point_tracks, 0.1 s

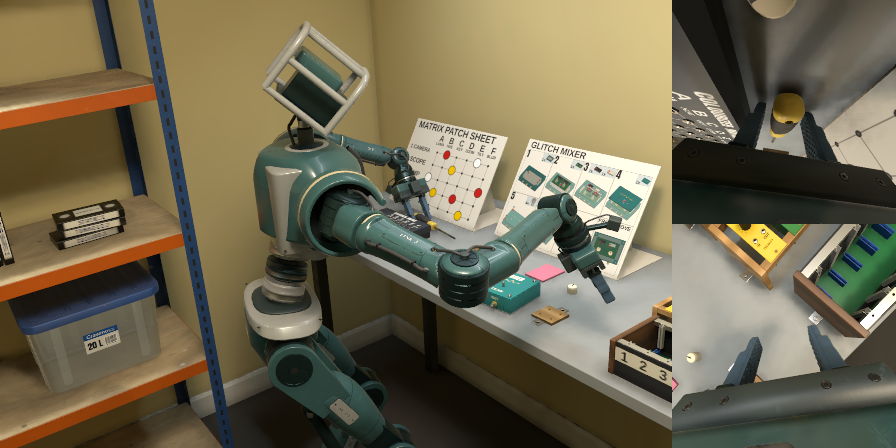R 556 135 1429, 55 78 29, -4 37 -93, 59. L 270 -18 2178, 34 93 -15, 87 -25 42, 46. Base. Camera 828, -9 -93 -37
0: (575.8, 243.2, 1.394)
1: (595.9, 279.2, 1.465)
2: (607.9, 296.8, 1.392)
10: (406.4, 182.7, 2.196)
11: (428.3, 214.8, 2.192)
12: (411.4, 220.0, 2.164)
base: (0.000, 0.000, 0.000)

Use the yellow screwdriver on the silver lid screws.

0: (575.8, 243.3, 1.394)
1: (595.9, 279.2, 1.465)
2: (607.9, 296.8, 1.392)
10: (406.4, 182.6, 2.196)
11: (428.3, 214.8, 2.191)
12: (411.3, 219.9, 2.164)
